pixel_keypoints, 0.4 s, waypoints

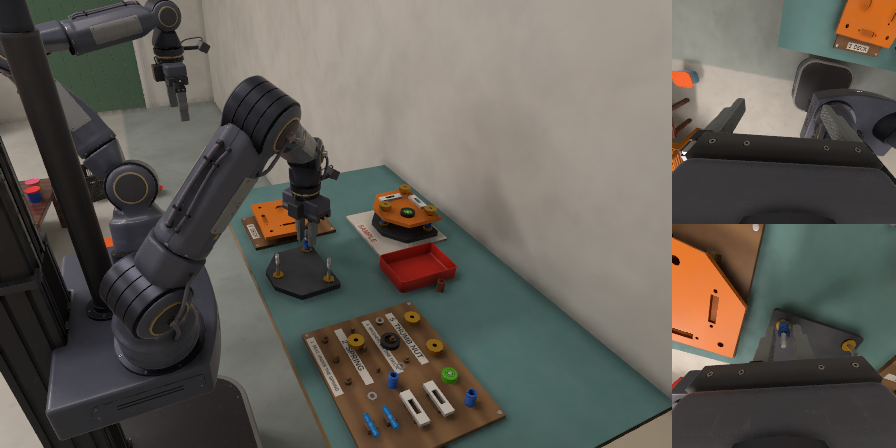R -71 34 1093, -2 84 54, 77 36 -53, 25. L -405 -297 1165, -2 84 54, 49 48 -73, 110. Base. Camera 663, 2 -84 -54

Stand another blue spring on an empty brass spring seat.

R471430460465493462480503462 L335255500349339500337317500 B500500500
